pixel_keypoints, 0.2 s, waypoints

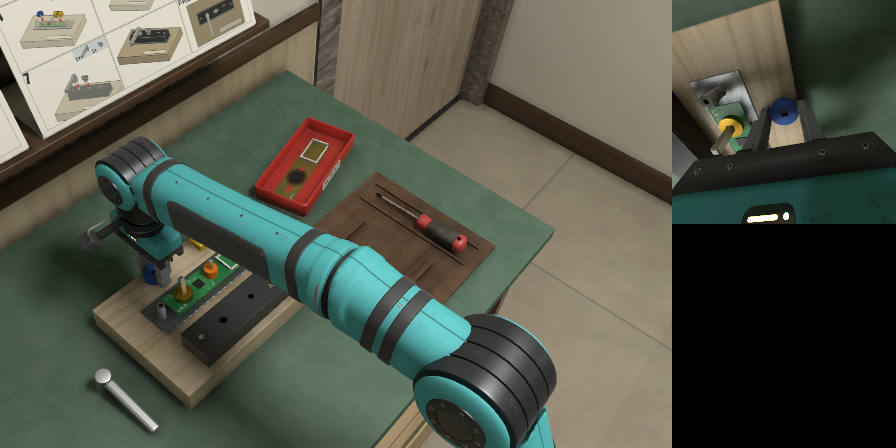R -296 77 1142, -8 66 75, -77 -52 37, 37. Base. Camera 992, 8 -65 -75

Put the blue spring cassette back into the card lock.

R309497500328580501309557498
